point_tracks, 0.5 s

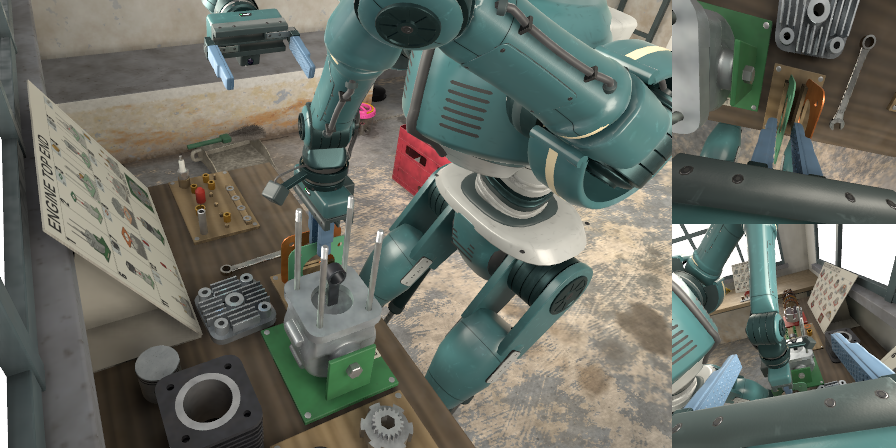R -94 -213 718, 41 77 -49, -89 24 -38, 110. L -25 30 806, -6 77 63, -45 -59 67, 18. Base. Camera 1366, 6 -77 -63
0: (241.0, 23.2, 0.777)
1: (310.6, 66.4, 0.743)
2: (223.7, 78.4, 0.694)
10: (322.3, 179.1, 0.730)
11: (313.9, 234.5, 0.819)
12: (324.3, 249.3, 0.793)
base: (0.000, 0.000, 0.000)

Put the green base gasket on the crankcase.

0: (241.3, 23.2, 0.777)
1: (310.8, 66.4, 0.743)
2: (224.0, 78.4, 0.694)
10: (322.6, 179.1, 0.730)
11: (316.5, 237.9, 0.813)
12: (322.0, 245.7, 0.799)
